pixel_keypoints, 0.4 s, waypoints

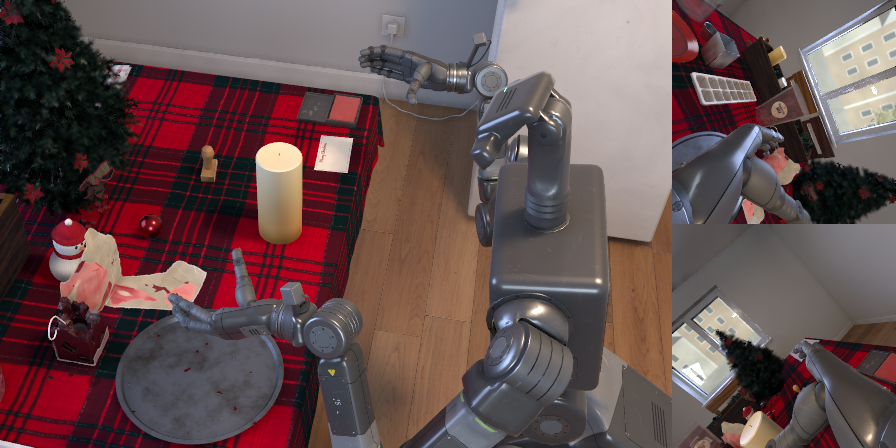R 93 -289 1797, -83 43 -36, -56 -65 52, 96, tips 15 -36 106, 21 130 107, 4 130 109, -13 131 104, -31 125 83. L -198 84 1374, -55 -62 56, 79 -60 12, 96, tips 15 12 123, 21 -106 124, 4 -106 125, -13 -107 122, -28 -104 102. Camera 1316, 3 -72 -69

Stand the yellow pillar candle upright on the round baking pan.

R557336489527417511497368516t500500500i500500501m500499500r500500500l500500500 L409660500401546500341614500
